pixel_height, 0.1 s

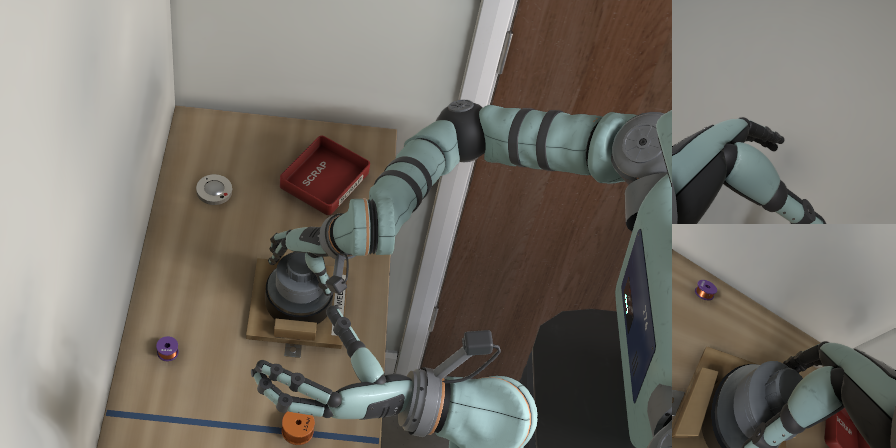R 53 1339 972, 0 100 0, -83 0 56, 81, tips 13 -11 103, 18 88 105, 3 89 105. L 37 895 568, -72 -14 68, 67 8 74, 81, tips 13 10 103, 18 -89 104, 3 -89 105. Base. Camera 1423, 6 78 62, 100 -8 0

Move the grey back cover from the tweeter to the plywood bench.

R301273083500500500496t500507502i500495501m500495500 L300341528 B500500500
